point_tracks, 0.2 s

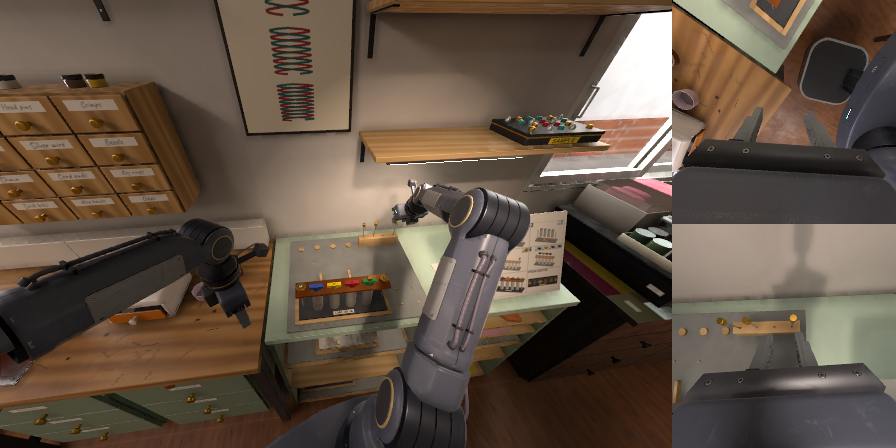R 250 -17 896, -13 29 95, 98 -10 16, 31. L -224 203 531, 0 78 63, 60 50 -62, 60. Base. Camera 737, 0 -77 -63
0: (411.8, 207.9, 0.783)
1: (392.1, 219.2, 0.892)
2: (404.1, 218.0, 0.901)
10: (223.4, 277.8, 0.456)
11: (245.2, 323.1, 0.506)
12: (233.6, 297.7, 0.556)
base: (0.000, 0.000, 0.000)

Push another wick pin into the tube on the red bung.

0: (411.3, 206.7, 0.808)
1: (392.9, 217.4, 0.919)
2: (404.8, 216.7, 0.925)
10: (223.2, 277.8, 0.456)
11: (245.1, 323.2, 0.506)
12: (233.5, 297.8, 0.556)
